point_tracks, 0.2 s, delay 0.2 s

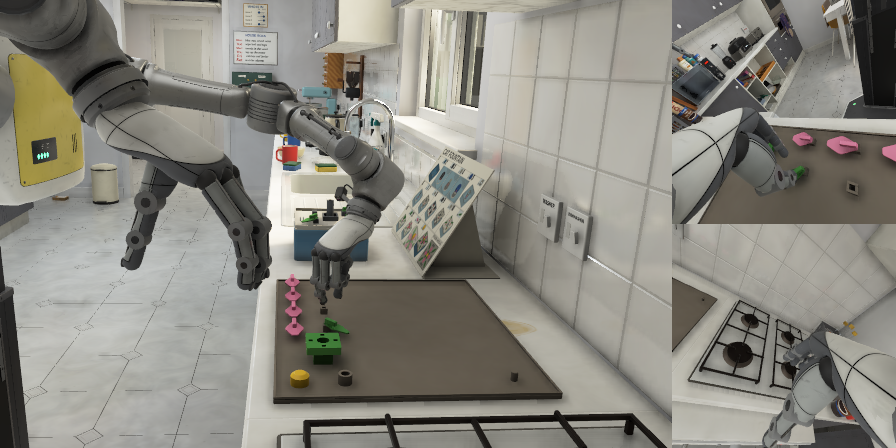R -131 35 553, -3 97 25, 97 9 -23, 104, tips 9 -10 133, 25 112 135, 6 113 135, -11 113 131. L -10 127 1087, -4 97 26, 64 -17 75, 11, tips 15 -31 134, 16 -70 135, 7 -47 80, -11 -44 71. Base. Camera 479, 3 -97 -25
0: (189.8, 130.1, 0.523)
1: (134.5, 253.2, 0.568)
2: (256.2, 267.5, 0.539)
3: (0.009, -0.010, 0.133)
4: (0.025, 0.112, 0.135)
5: (0.006, 0.113, 0.135)
6: (-0.011, 0.113, 0.131)
10: (332.3, 229.4, 1.056)
11: (335.1, 290.6, 1.099)
12: (324.0, 295.0, 1.075)
13: (0.015, -0.031, 0.134)
14: (0.016, -0.070, 0.135)
15: (0.007, -0.047, 0.080)
16: (-0.011, -0.044, 0.071)
base: (0.000, 0.000, 0.000)

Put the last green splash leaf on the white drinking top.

0: (189.6, 128.9, 0.524)
1: (134.5, 251.9, 0.569)
2: (255.9, 266.0, 0.540)
5: (0.007, 0.113, 0.135)
10: (331.5, 241.1, 1.056)
11: (334.8, 301.8, 1.099)
12: (323.6, 306.5, 1.075)
13: (0.016, -0.030, 0.134)
14: (0.017, -0.071, 0.136)
